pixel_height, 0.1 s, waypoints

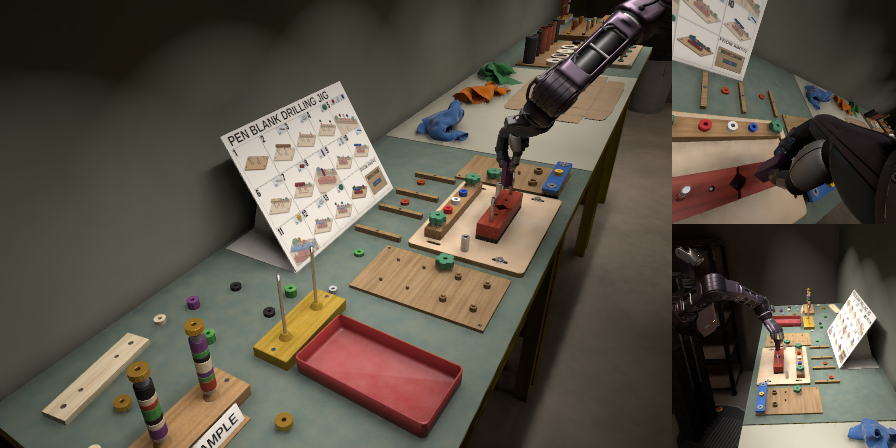R 340 456 993, 0 100 0, -23 0 97, 13, tips 12 27 104, 19 53 105, 5 53 105, -8 34 49, -18 34 44. Base. Camera 588, -2 51 86, 100 5 0

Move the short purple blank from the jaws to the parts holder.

R517146158500501500487t501511497i500496499m500495498r500500500l500500499 B500500500
